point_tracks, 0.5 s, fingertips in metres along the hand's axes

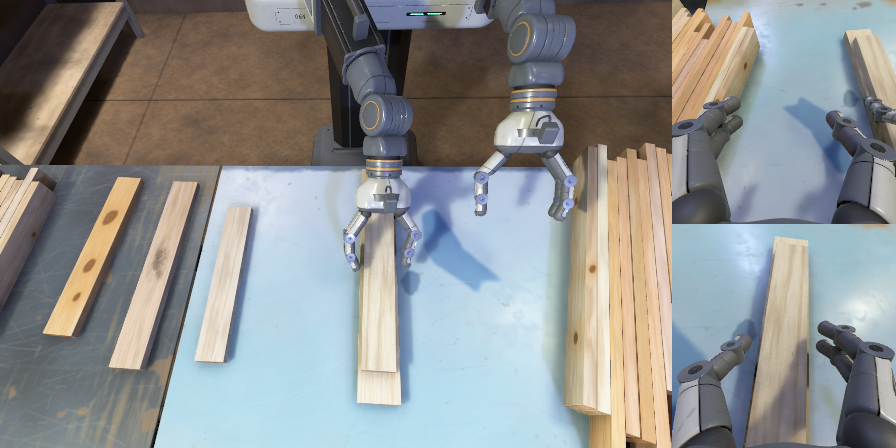R 79 63 634, -1 97 25, -100 2 -8, 73, tips 0 -46 146, 12 45 147, -12 45 147. L 291 -25 569, 0 97 25, -98 -4 19, 95, tips 0 57 146, 12 -55 147, -12 -55 146. Camera 637, -5 -48 -87
0: (382.1, 191.5, 0.605)
1: (405.3, 257.9, 0.638)
2: (353.4, 259.1, 0.630)
3 thumb: (0.000, -0.046, 0.146)
4 index: (0.012, 0.045, 0.147)
5 middle: (-0.012, 0.045, 0.147)
10: (527.7, 129.2, 0.539)
11: (479.7, 205.9, 0.580)
12: (557.6, 208.5, 0.558)
13 thumb: (0.000, 0.057, 0.146)
14 index: (0.012, -0.055, 0.147)
15 middle: (-0.012, -0.055, 0.146)

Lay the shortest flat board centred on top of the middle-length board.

0: (333.0, 182.8, 0.576)
1: (361.5, 252.2, 0.611)
2: (304.6, 254.0, 0.603)
3 thumb: (0.000, -0.047, 0.146)
4 index: (0.012, 0.047, 0.147)
5 middle: (-0.012, 0.047, 0.147)
10: (527.7, 129.1, 0.539)
11: (479.5, 205.8, 0.580)
12: (558.0, 208.4, 0.558)
14 index: (0.012, -0.056, 0.147)
15 middle: (-0.012, -0.056, 0.147)
